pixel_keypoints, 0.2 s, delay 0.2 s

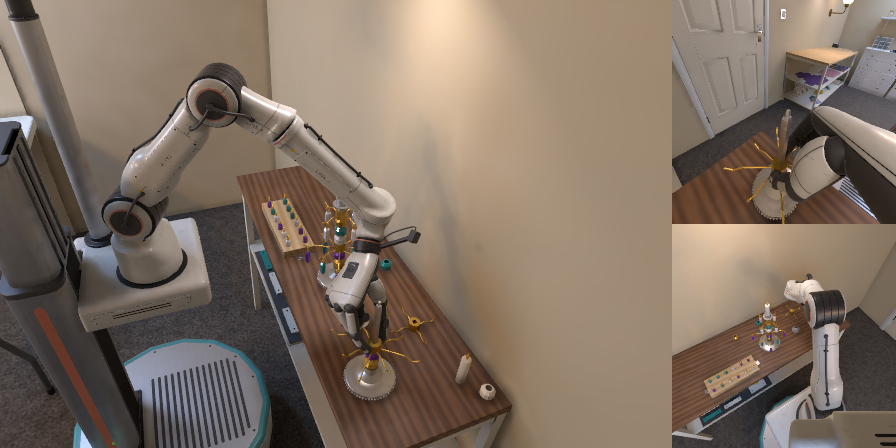R 82 257 1002, 30 92 27, -71 40 -58, 14, tips 22 42 176, 23 90 178, 9 64 89, -15 61 79, -31 60 72. Base. Camera 945, 3 -80 -60

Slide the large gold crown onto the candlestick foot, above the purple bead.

R520602500542664503529679498t500493500i499509500m500499505r500498505l500498504 B500500500
